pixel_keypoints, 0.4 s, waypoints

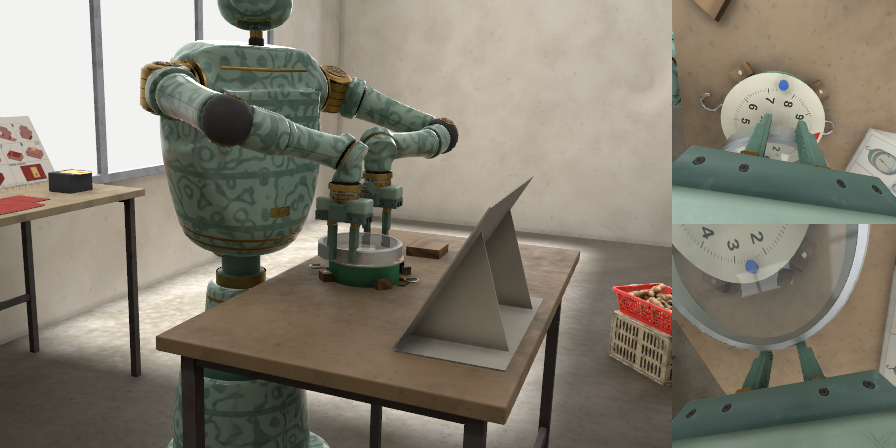R 13 65 1465, -4 98 18, 91 11 -40, 34. L 94 28 1647, -1 98 22, 91 10 -40, 34. Base. Camera 458, 2 -98 -21

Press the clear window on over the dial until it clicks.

R514453537503532537522536539 L543436528550511528532507526 B500500500
